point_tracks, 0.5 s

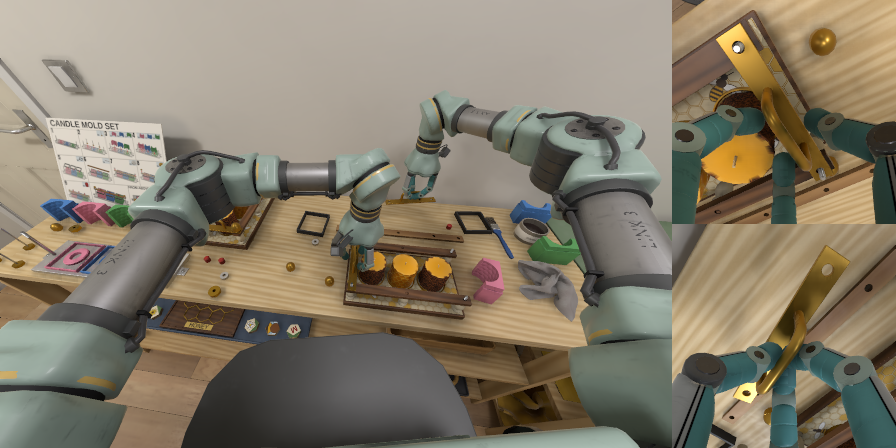R 236 -90 688, 0 70 71, 5 71 -70, 0, tips 0 -10 146, 6 3 146, -6 3 146. L 50 80 554, -4 68 73, -99 -12 5, 34, tips 0 25 147, 22 -12 147, -21 -12 147. Base. Head -4 45. Camera 548, 0 -70 -71
0: (422.8, 158.2, 0.602)
1: (411.0, 191.6, 0.695)
2: (412.9, 195.7, 0.681)
3: (0.000, -0.010, 0.146)
4: (0.006, 0.003, 0.146)
5: (-0.006, 0.003, 0.146)
10: (361.5, 222.1, 0.467)
11: (344.5, 254.0, 0.556)
12: (366.1, 256.8, 0.553)
13: (0.000, 0.025, 0.147)
14: (0.022, -0.012, 0.147)
15: (-0.021, -0.012, 0.147)
base: (0.000, 0.000, 0.000)
head: (-0.065, 0.786)

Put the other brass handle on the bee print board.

0: (450.0, 160.4, 0.489)
1: (434.3, 200.6, 0.580)
2: (431.8, 204.8, 0.568)
3: (0.000, -0.003, 0.143)
4: (-0.001, -0.001, 0.141)
5: (0.001, 0.000, 0.141)
10: (363.6, 207.4, 0.439)
11: (345.1, 243.5, 0.527)
12: (368.2, 246.4, 0.525)
14: (0.022, -0.013, 0.147)
15: (-0.022, -0.013, 0.147)
